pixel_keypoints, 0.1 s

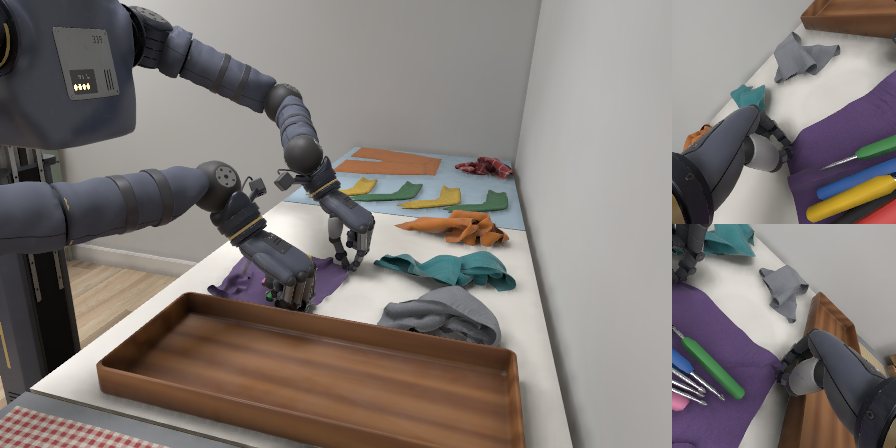R -67 136 752, 0 94 33, 96 9 -26, 0, tips 15 40 123, 16 54 124, 7 45 63, -10 42 56, -22 41 51. L 26 75 928, 0 95 32, -90 -14 41, 0, tips 16 -39 123, 17 -53 124, 7 -45 63, -10 -43 56, -22 -41 51. Base. Camera 401, 4 -94 -34

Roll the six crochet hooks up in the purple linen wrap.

R453523500t501512495i502488495m500499500r499502499l501499500 L514467500t501487495i502512495m500500499r500499499l501500501 B500500500
